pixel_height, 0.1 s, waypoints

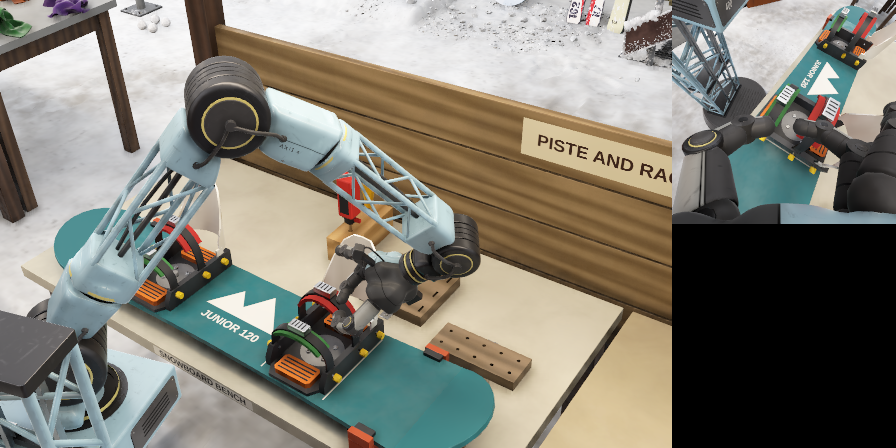R -58 1006 1142, -75 63 19, 15 -11 98, 22, tips 0 -23 158, 30 125 157, 0 22 160, -30 125 157. Base. Camera 1239, -4 58 81, 100 6 0

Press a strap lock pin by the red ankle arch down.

R341317217501518499500t500500500i500500500m500500500r500500500 B500500500
